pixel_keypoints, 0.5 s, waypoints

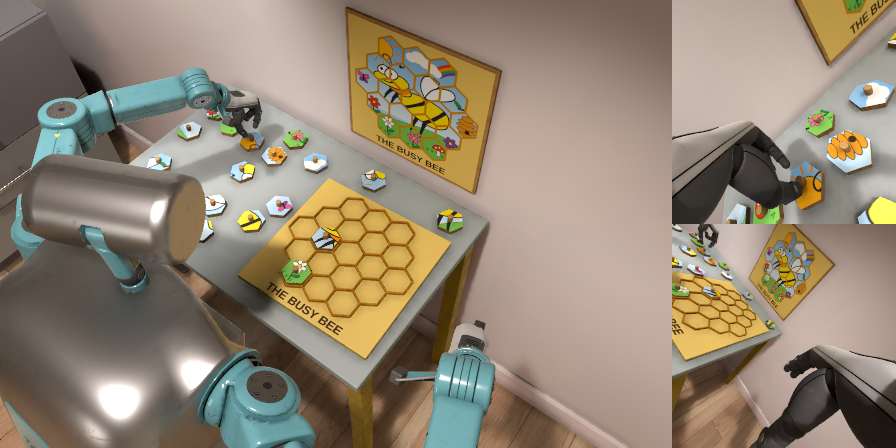R 197 231 953, 5 59 80, 40 -75 53, 96, tips 15 -12 123, 21 106 124, 4 106 125. L -218 -242 1505, 5 60 80, -62 65 -44, 12, tips 15 -28 124, 15 -66 125, 6 -43 74. Base. Camera 1104, -5 -60 -80

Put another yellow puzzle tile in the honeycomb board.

R630664500 L407314514412371514418363512t500496499i501504499m500500500 B500500500
